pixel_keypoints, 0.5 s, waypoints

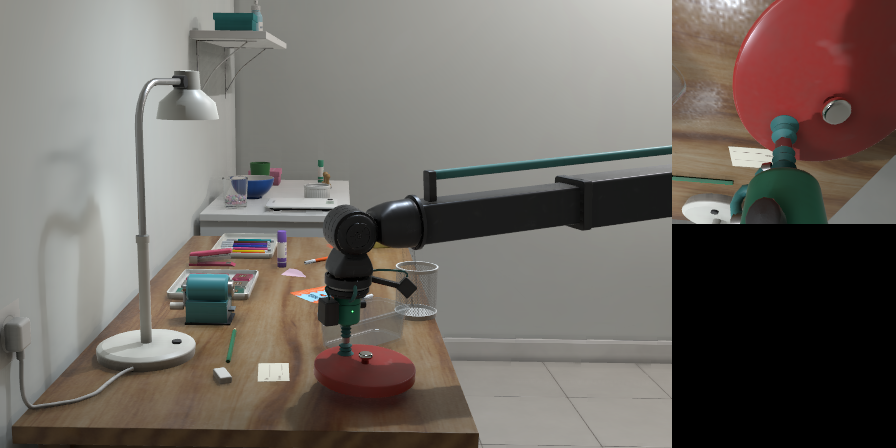R 14 198 1167, -4 98 21, 39 21 -90, 0. Camera 451, 1 -98 -19

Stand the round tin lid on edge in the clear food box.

R534483496507575521513586523
